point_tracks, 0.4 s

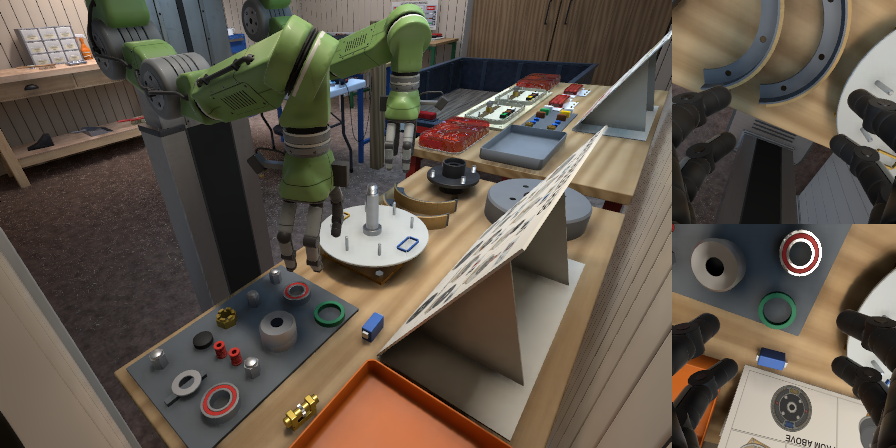R -31 29 543, 3 84 54, 30 -52 80, 78, tips 18 -51 147, 18 43 147, -18 43 147, -18 -43 147. L 147 -152 821, 4 85 52, -27 51 -81, 78, tips 18 51 147, 18 -44 147, -18 -44 147, -18 43 147. Base. Camera 450, -5 -85 -53
0: (308.9, 169.0, 0.479)
1: (302.6, 262.2, 0.504)
2: (325.1, 225.3, 0.583)
3: (0.018, -0.051, 0.147)
4: (0.018, 0.043, 0.147)
5: (-0.018, 0.043, 0.147)
6: (-0.018, -0.043, 0.147)
10: (402.4, 102.2, 0.758)
11: (396.6, 164.5, 0.781)
12: (401.8, 148.8, 0.861)
13: (0.018, 0.051, 0.147)
14: (0.018, -0.044, 0.147)
15: (-0.018, -0.044, 0.147)
16: (-0.018, 0.043, 0.147)
base: (0.000, 0.000, 0.000)

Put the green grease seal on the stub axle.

0: (319.8, 228.2, 0.513)
1: (321.7, 308.6, 0.544)
2: (328.2, 275.9, 0.608)
3: (0.018, -0.037, 0.147)
4: (0.018, 0.034, 0.147)
5: (-0.018, 0.034, 0.147)
6: (-0.018, -0.034, 0.147)
10: (436.5, 104.6, 0.817)
11: (434.7, 161.3, 0.846)
12: (428.3, 148.6, 0.916)
13: (0.018, 0.045, 0.146)
14: (0.018, -0.036, 0.146)
15: (-0.018, -0.036, 0.146)
16: (-0.018, 0.035, 0.146)
